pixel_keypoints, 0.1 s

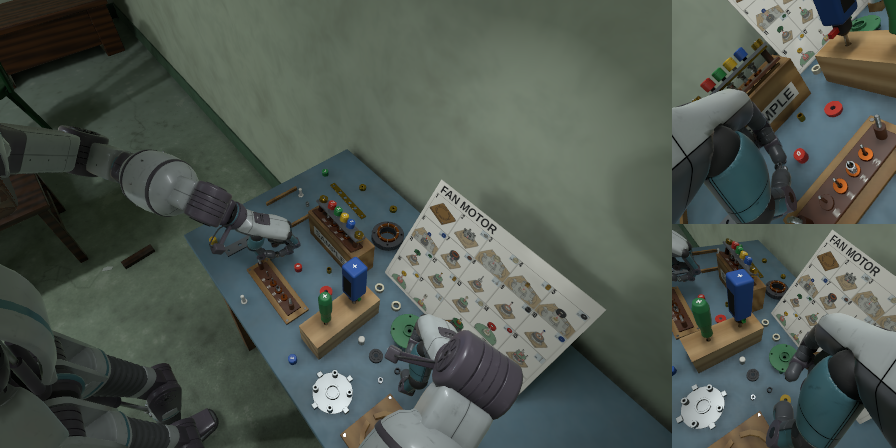R 129 256 777, -28 67 69, 31 -62 73, 15, tips 24 33 133, 26 83 135, 8 54 93. L -151 80 1124, 5 61 79, -96 24 -12, 0, tips 24 -44 133, 27 -71 135, 9 -54 87. Base. Camera 999, -2 -62 -79

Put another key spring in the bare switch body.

R600661500569726497572697502t500499500i500500500m501500500 L428525485431567486442561488t500498499i500502499m500500500 B500500500
